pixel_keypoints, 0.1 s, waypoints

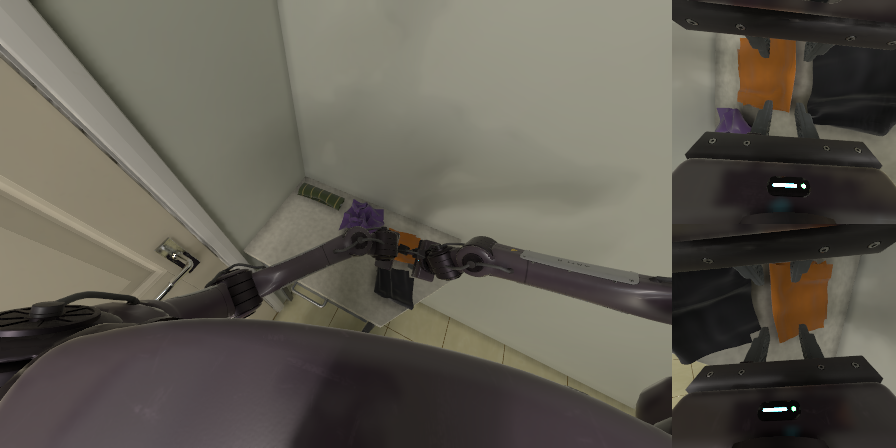R 256 115 740, -3 11 99, 27 -95 12, 42. L 182 97 752, 31 21 93, -28 95 -13, 32. Base. Head 9 57. Camera 1552, 0 -54 -84

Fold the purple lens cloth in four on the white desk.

R595545482576562480579534486 L551529484551553482556526489 B500500500 E503497
